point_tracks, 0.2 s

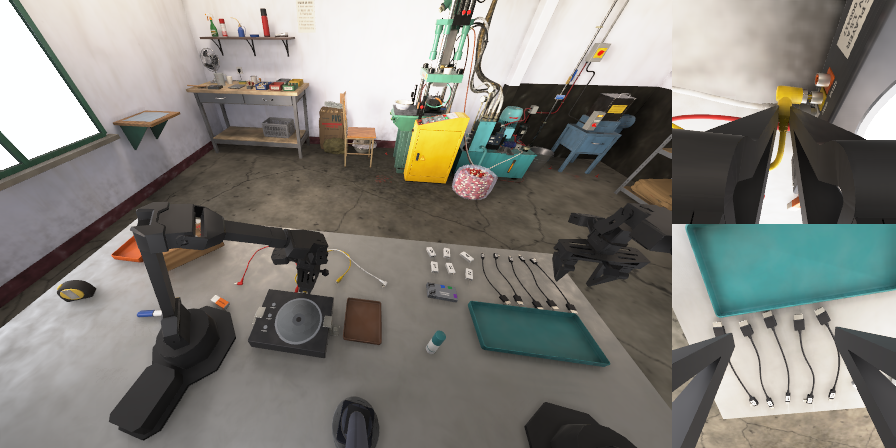R 599 138 565, 4 77 64, -97 -13 21, 66. L -107 199 722, -31 72 62, -4 64 -77, 7. Camera 676, 0 -75 -66
0: (607.9, 244.0, 0.488)
1: (593.2, 280.8, 0.556)
2: (552.5, 274.6, 0.574)
10: (310.6, 261.7, 0.648)
11: (301.0, 288.3, 0.712)
12: (302.4, 281.2, 0.733)

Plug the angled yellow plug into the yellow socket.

10: (310.5, 261.9, 0.648)
11: (301.1, 288.0, 0.713)
12: (302.2, 282.1, 0.730)
